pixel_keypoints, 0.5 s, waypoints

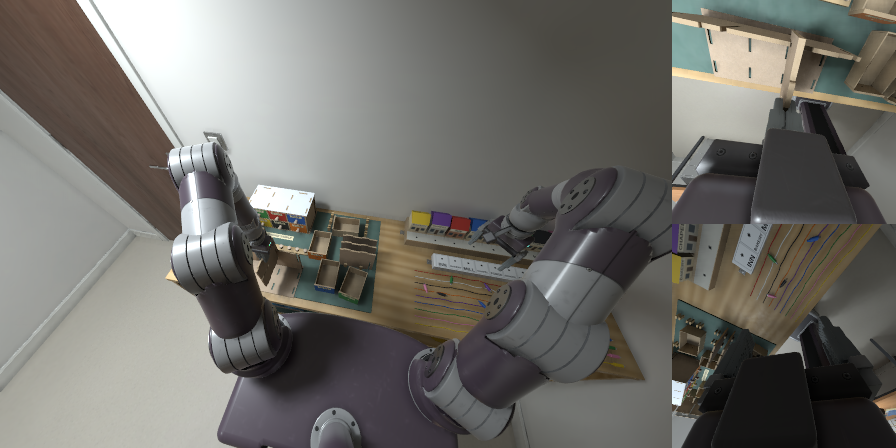R 460 88 679, 0 60 80, 53 68 -51, 94. L -267 125 836, -1 62 78, 98 16 -12, 5. Base. Camera 965, 0 -59 -81

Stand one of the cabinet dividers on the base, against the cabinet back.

R675508500 L420523508430550508427549506 B500500500
